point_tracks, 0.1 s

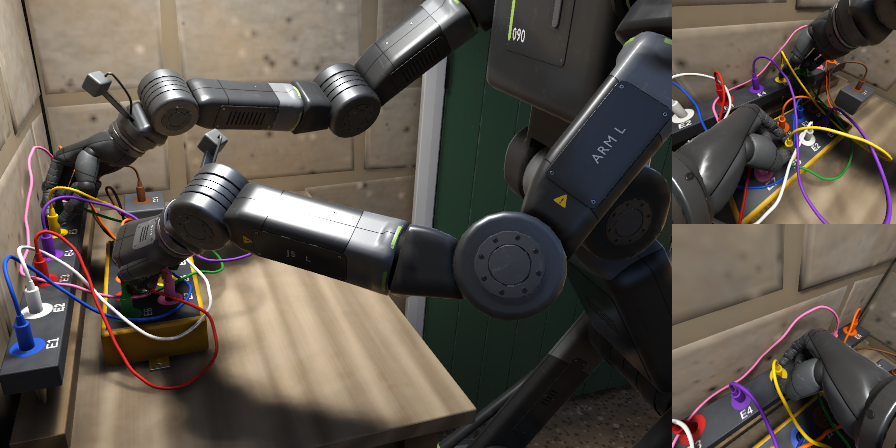R -391 -14 830, -33 94 -13, -85 -23 48, 8, tips 15 30 124, 15 64 125, 6 43 74, -10 40 68, -21 39 60. L -234 55 803, 0 47 88, 100 4 -2, 0, tips 18 -37 124, 16 -58 126, 6 -45 63, -10 -43 55, -22 -42 50. Base. Camera 460, 2 -91 -41
0: (89.4, 134.5, 0.846)
1: (63.0, 215.0, 0.824)
2: (50.4, 210.5, 0.837)
3: (0.015, 0.030, 0.124)
4: (0.015, 0.064, 0.125)
5: (0.006, 0.043, 0.074)
6: (-0.010, 0.040, 0.068)
7: (-0.021, 0.039, 0.060)
10: (136.8, 222.4, 0.697)
11: (170.1, 264.2, 0.803)
12: (155.5, 263.5, 0.803)
13: (0.018, -0.037, 0.124)
14: (0.016, -0.058, 0.126)
15: (0.006, -0.045, 0.063)
16: (-0.010, -0.043, 0.055)
17: (-0.022, -0.042, 0.050)
base: (0.000, 0.000, 0.000)

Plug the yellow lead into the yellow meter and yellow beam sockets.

0: (87.0, 135.4, 0.846)
1: (60.6, 216.1, 0.823)
2: (48.1, 211.6, 0.837)
4: (0.015, 0.063, 0.125)
6: (-0.009, 0.041, 0.068)
10: (140.5, 239.0, 0.704)
11: (175.2, 278.2, 0.809)
12: (160.7, 278.0, 0.810)
13: (0.022, -0.079, 0.099)
14: (0.026, -0.013, 0.096)
17: (-0.021, -0.041, 0.051)
